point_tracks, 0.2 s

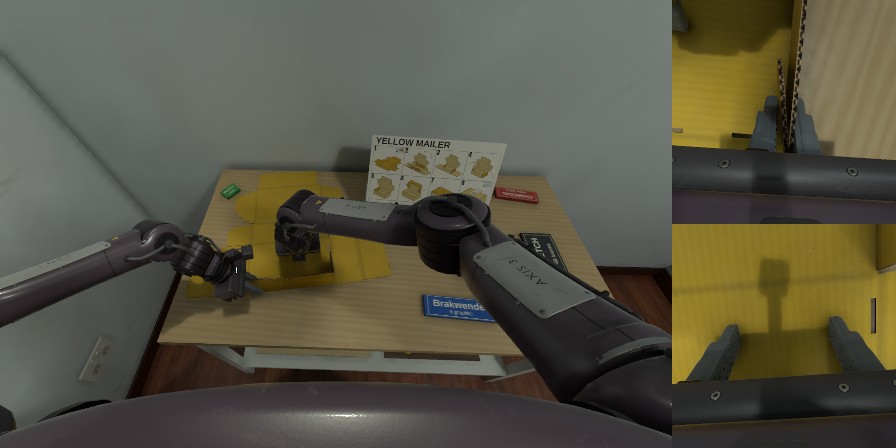R -101 78 806, -4 27 96, 99 -10 7, 80. L -205 165 726, 42 48 77, 13 81 -57, 11. Base. Head 0 54. Camera 719, 0 -58 -81
0: (296.4, 241.4, 0.690)
1: (282.9, 251.6, 0.802)
2: (317.3, 248.0, 0.809)
10: (222.9, 270.1, 0.633)
11: (256.3, 291.5, 0.717)
12: (256.7, 280.5, 0.734)
base: (0.000, 0.000, 0.000)
head: (0.001, 0.949)

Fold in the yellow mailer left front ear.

0: (296.5, 242.5, 0.695)
1: (283.2, 252.6, 0.807)
2: (317.4, 248.9, 0.814)
10: (214.4, 267.3, 0.620)
11: (249.1, 296.1, 0.694)
12: (250.4, 272.2, 0.731)
base: (0.000, 0.000, 0.001)
head: (0.002, 0.950)
